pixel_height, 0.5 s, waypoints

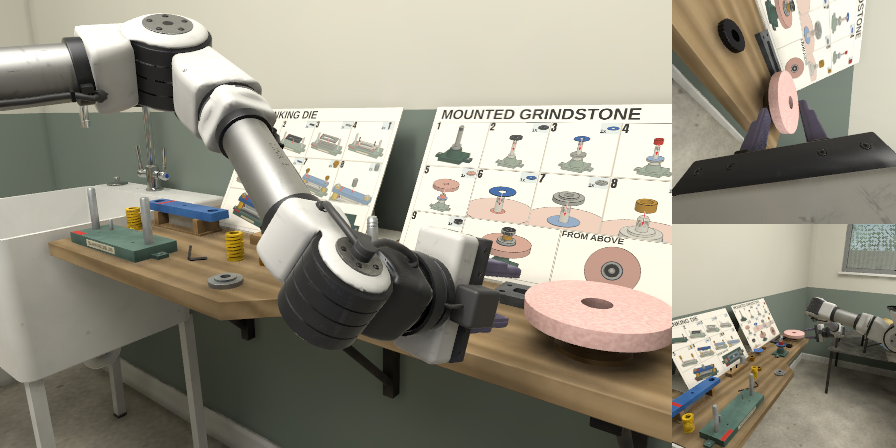R 161 192 475, 74 28 61, 24 -96 15, 40. Base. Camera 277, 0 23 97, 100 2 0

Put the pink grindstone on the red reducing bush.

R548335053517494473500 B500500500
